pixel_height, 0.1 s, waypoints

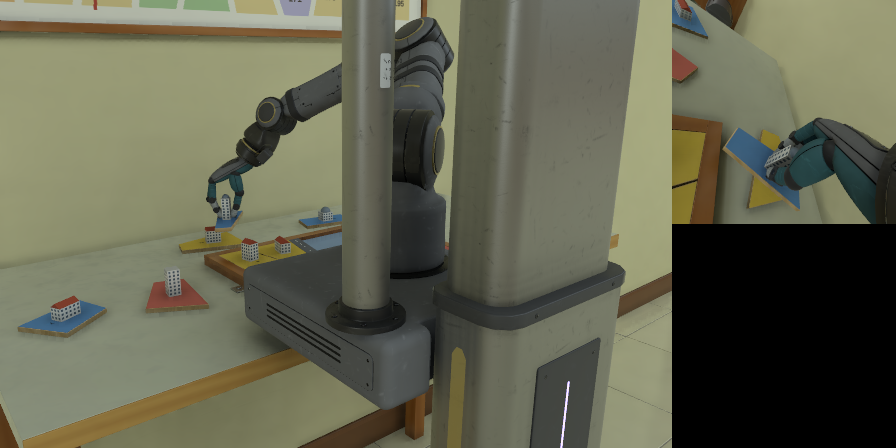R -220 296 1164, 0 100 1, -100 0 9, 12, tips 13 26 105, 18 51 106, 4 51 105. Base. Camera 378, 0 27 96, 100 0 0

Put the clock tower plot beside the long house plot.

R250209084499489500488t501505499i500496499m500499499 B500501500
